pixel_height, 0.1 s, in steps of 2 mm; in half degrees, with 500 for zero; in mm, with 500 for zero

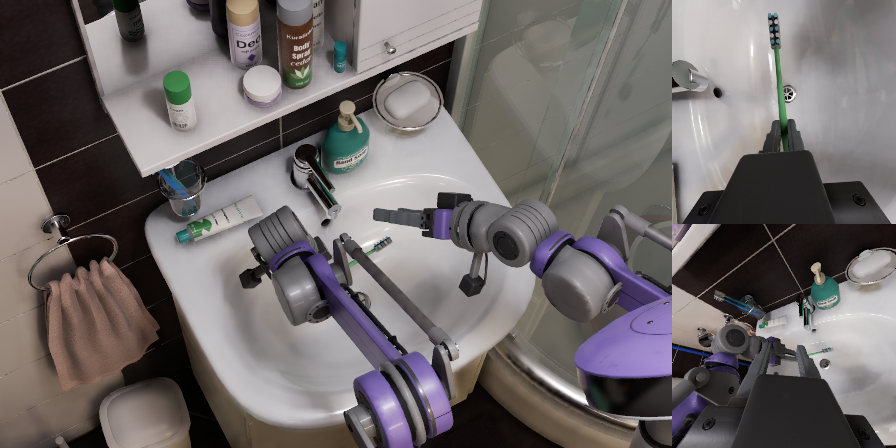R 109 1411 764, -64 63 44, 76 56 32, 36. L 9 1656 772, 27 95 15, 48 0 -88, 9. Camera 2480, 2 88 47, 100 -2 0

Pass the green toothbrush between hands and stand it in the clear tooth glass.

R374231527502501503500 L313279431509500483491
